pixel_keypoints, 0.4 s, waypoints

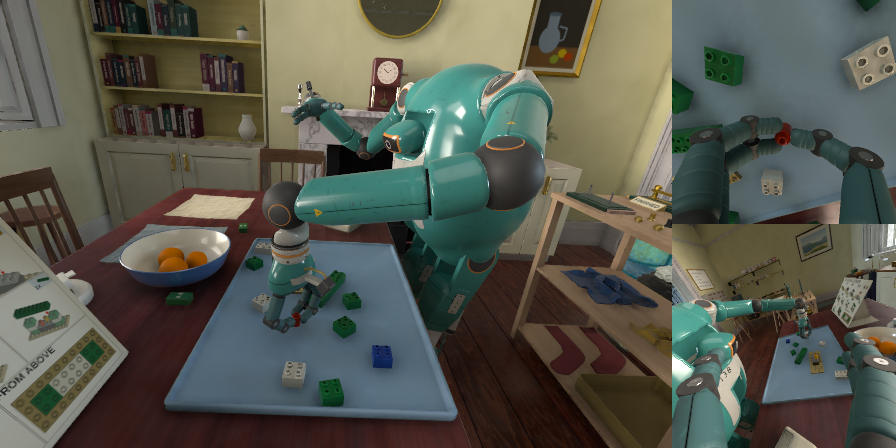R -58 -351 1015, 13 47 -87, -97 25 0, 126, tips 0 -75 146, 12 74 147, -12 74 147. L -73 179 589, 0 88 47, -62 37 -69, 6, tips 0 14 129, 12 -9 130, -12 -9 130. Base. Camera 427, 5 -93 -37

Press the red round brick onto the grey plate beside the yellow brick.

R478324500 L459515633458589640468584624t500496498i500504498m500504499 B500500500
